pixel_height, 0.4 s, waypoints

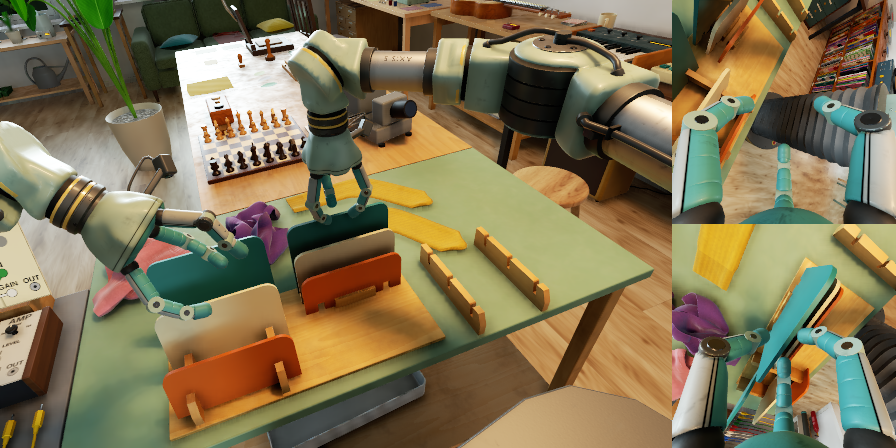R -30 396 554, 0 100 0, 34 0 -94, 37, tips 0 -27 146, 23 13 147, -23 13 146. L -173 332 347, 74 67 0, 67 -74 -1, 76, tips 0 46 147, 40 -23 147, -40 -23 147. Base. Camera 574, -5 61 79, 100 8 0

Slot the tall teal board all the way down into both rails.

R337220153500501501499t500501500i500500500m501500500 L217271242500501501501t500500500i500500500m500500500 B499500500
